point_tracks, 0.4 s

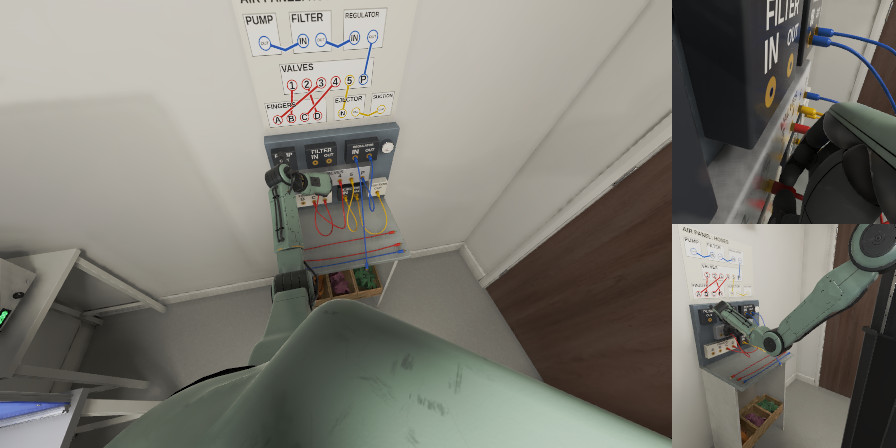R -74 -145 947, -9 14 99, 98 -15 11, 0, tips 22 44 128, 24 67 131, 8 54 76, -13 52 68. Base. Head -65 52. Camera 1625, 0 -62 -79
0: (317.5, 177.5, 0.829)
1: (314.5, 187.7, 0.946)
2: (319.3, 187.1, 0.949)
3: (0.022, 0.044, 0.128)
4: (0.024, 0.067, 0.131)
5: (0.008, 0.054, 0.076)
6: (-0.013, 0.052, 0.068)
base: (0.000, 0.000, 0.000)
head: (-1.142, 0.907)

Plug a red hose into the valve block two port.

0: (316.9, 176.9, 0.828)
1: (313.9, 187.0, 0.945)
2: (318.8, 186.3, 0.947)
4: (0.025, 0.067, 0.132)
head: (-1.141, 0.907)
